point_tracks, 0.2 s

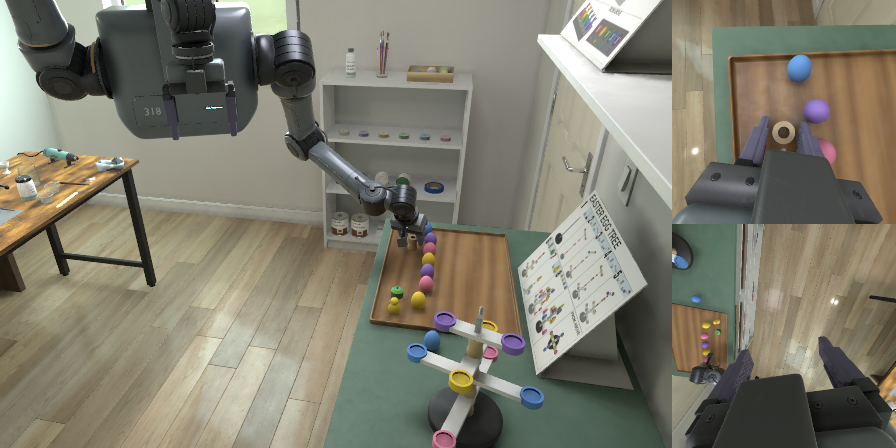R -244 -175 939, 1 88 48, -99 9 -14, 94. L 233 43 1530, 25 51 82, 89 21 -41, 41. Base. Camera 816, -1 -88 -48
0: (194.2, 62.4, 0.881)
1: (234.8, 126.9, 0.947)
2: (172.1, 130.9, 0.930)
10: (406.5, 216.5, 1.431)
11: (421.7, 239.6, 1.517)
12: (402.4, 235.1, 1.542)
base: (0.000, 0.000, 0.000)

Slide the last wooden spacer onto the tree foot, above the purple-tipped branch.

0: (194.3, 62.4, 0.881)
1: (234.8, 126.9, 0.947)
2: (172.1, 131.0, 0.930)
10: (406.5, 217.2, 1.433)
11: (421.8, 240.2, 1.519)
12: (402.5, 235.7, 1.544)
